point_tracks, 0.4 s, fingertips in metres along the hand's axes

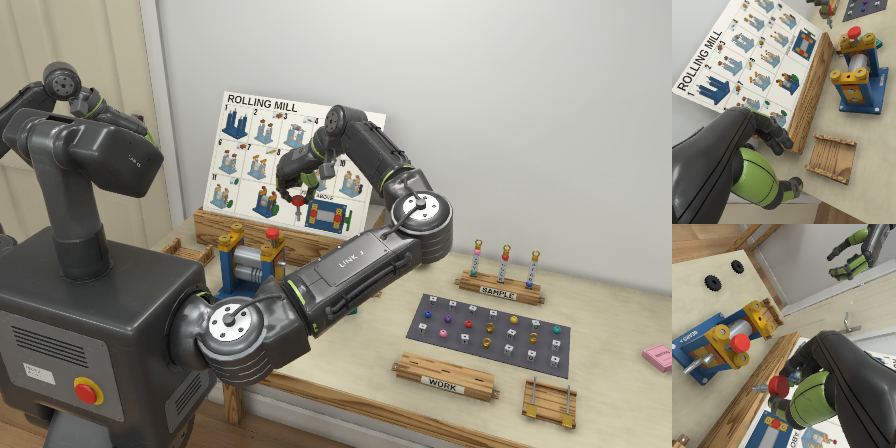R -79 -54 1239, 4 66 75, -98 -10 14, 11, tips 15 30 124, 15 66 125, 6 45 63, -10 43 56, -22 42 51. L -437 -124 1276, -2 86 50, -91 20 -37, 35, tips 15 -22 124, 24 -71 125, 6 -72 125, -10 -40 66, -21 -39 59. Base. Camera 821, 2 -86 -51
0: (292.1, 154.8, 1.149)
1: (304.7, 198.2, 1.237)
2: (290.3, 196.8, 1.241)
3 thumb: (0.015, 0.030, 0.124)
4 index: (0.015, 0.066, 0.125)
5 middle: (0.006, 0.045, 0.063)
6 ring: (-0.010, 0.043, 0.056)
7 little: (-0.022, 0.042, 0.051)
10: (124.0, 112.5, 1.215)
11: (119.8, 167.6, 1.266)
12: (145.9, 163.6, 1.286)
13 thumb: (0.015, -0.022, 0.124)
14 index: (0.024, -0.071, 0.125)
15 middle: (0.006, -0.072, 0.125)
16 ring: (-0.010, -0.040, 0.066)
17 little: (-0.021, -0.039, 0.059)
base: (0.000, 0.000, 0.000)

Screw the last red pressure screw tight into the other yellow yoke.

0: (233.5, 153.7, 1.145)
1: (251.5, 198.6, 1.228)
2: (243.6, 196.3, 1.236)
3 thumb: (0.017, 0.049, 0.117)
4 index: (0.018, 0.046, 0.119)
7 little: (-0.021, 0.041, 0.051)
10: (123.9, 112.7, 1.216)
11: (119.7, 167.8, 1.266)
12: (146.0, 163.7, 1.286)
14 index: (0.024, -0.072, 0.125)
